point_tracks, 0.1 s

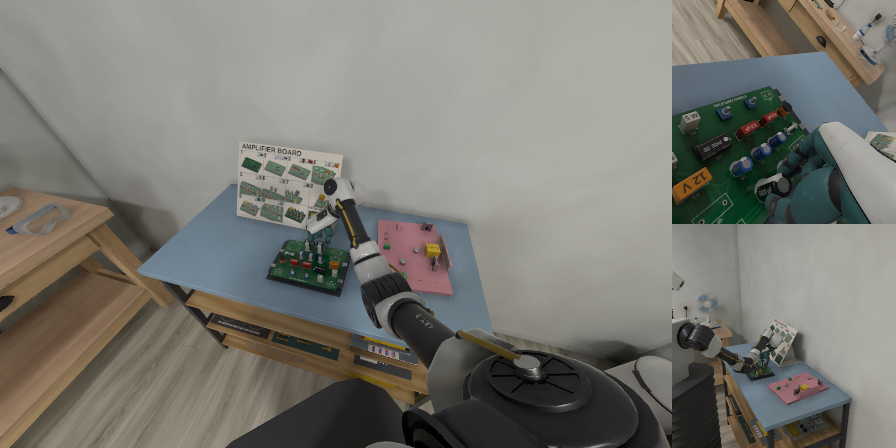R -55 69 768, 0 72 69, -99 11 -12, 10, tips 16 29 124, 16 63 125, 7 45 63, -10 43 56, -22 42 51. Base. Head -26 41. Camera 636, 1 -73 -68
0: (317.2, 217.3, 0.685)
1: (323.3, 242.6, 0.770)
2: (314.7, 243.7, 0.766)
3: (0.016, 0.029, 0.124)
4: (0.016, 0.063, 0.125)
5: (0.007, 0.045, 0.063)
6: (-0.010, 0.043, 0.056)
7: (-0.022, 0.042, 0.051)
base: (0.000, 0.000, 0.000)
head: (-0.450, 0.720)

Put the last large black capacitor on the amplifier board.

0: (317.3, 217.4, 0.686)
1: (324.0, 242.7, 0.771)
2: (314.3, 243.8, 0.767)
3: (0.016, 0.025, 0.125)
4: (0.016, 0.066, 0.126)
6: (-0.011, 0.042, 0.056)
head: (-0.448, 0.721)
